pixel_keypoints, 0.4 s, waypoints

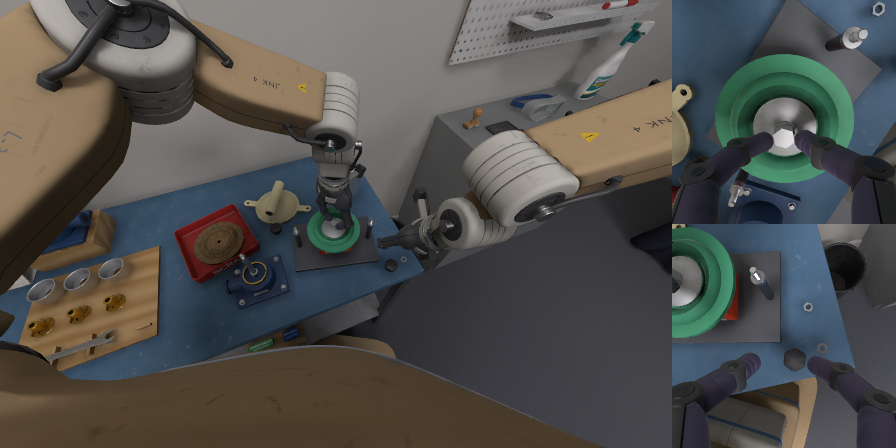R 140 48 517, -15 22 96, 99 -1 15, 39, tips 0 -28 146, 0 28 146. L -5 -7 572, -1 53 85, 71 61 -37, 17, tips 0 17 144, 0 -16 145. Base. Head 6 56. Camera 587, 0 -56 -83

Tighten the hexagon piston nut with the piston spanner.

R588517499547530498575529500t500501500i500500500 L477437453486492467474476469t500504501i500497501 E501500
